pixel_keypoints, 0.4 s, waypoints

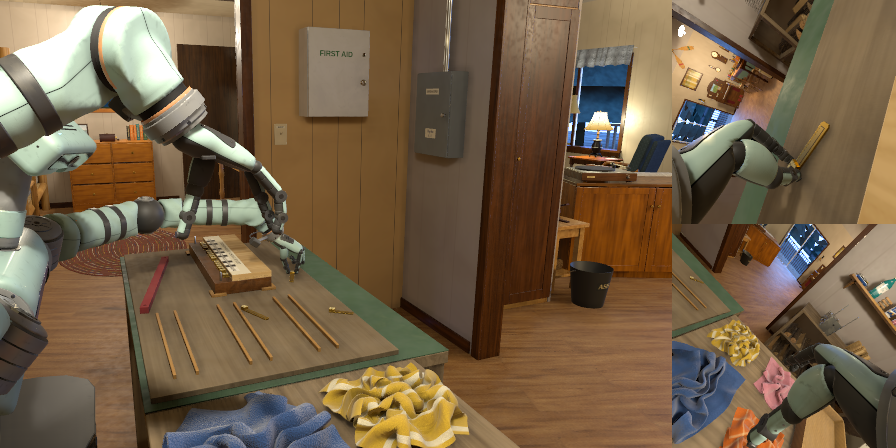R -115 3 581, -1 97 23, 92 -8 39, 81, tips 13 -10 103, 18 89 104, 3 90 105. L -124 132 1541, -2 90 44, -100 0 -3, 2, tips 12 -27 106, 13 -48 107, 5 -37 62. Base. Camera 506, 1 -97 -23

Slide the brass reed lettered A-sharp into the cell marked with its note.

R390333501 L453480491451537491457537491t501493498i501506498m500500496 B500500500
